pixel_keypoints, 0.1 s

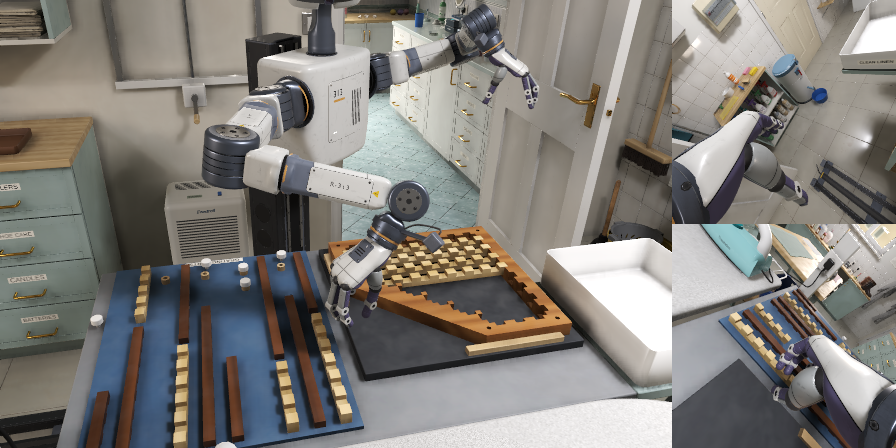R 36 160 983, -1 88 48, -88 22 -43, 24, tips 15 28 125, 24 66 125, 6 66 125, -10 40 66, -22 39 59. L 463 -327 1489, 0 88 47, -95 -15 27, 96, tips 15 12 123, 21 -106 124, 4 -106 125, -13 -107 122, -28 -104 102. Base. Camera 700, 1 -88 -48

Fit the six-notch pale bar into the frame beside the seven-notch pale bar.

R505565477516648476492656481t500500499i500500500m500499500r500500500l500500500 L677249500 B500500500
